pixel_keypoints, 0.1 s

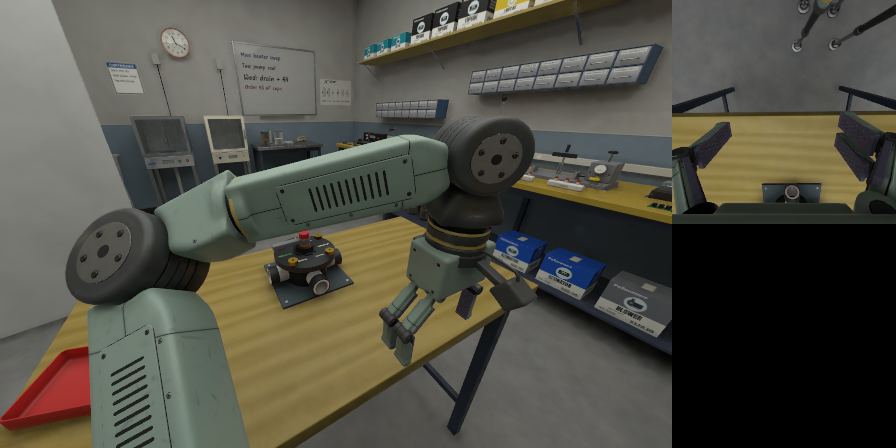R 136 153 334, 0 91 43, -89 20 -42, 120. Base. Camera 469, 0 -91 -43

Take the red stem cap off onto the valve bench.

R612554502626633501557690501 B515462526
